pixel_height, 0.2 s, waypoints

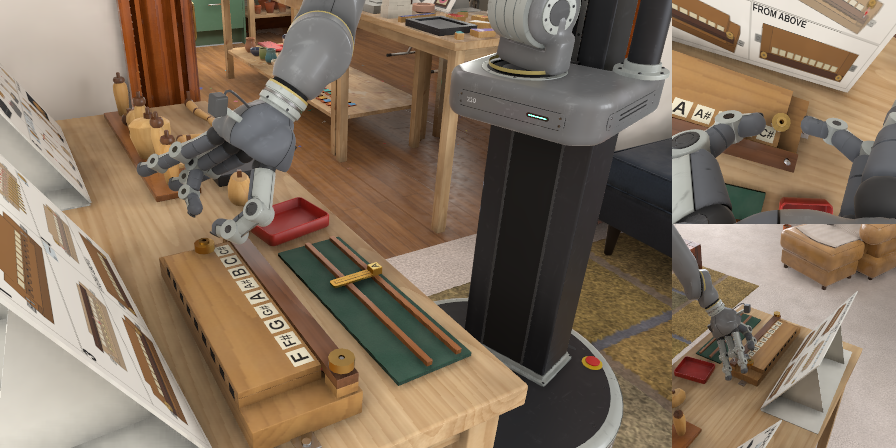R -168 384 709, -54 76 -37, -67 -12 73, 38, tips 0 -33 158, 30 123 159, 0 29 160, -30 124 158. Camera 476, 1 48 88, 100 -1 0

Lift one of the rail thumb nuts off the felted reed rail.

R204226084500500500499t500500500i500502498m500500500r500501499
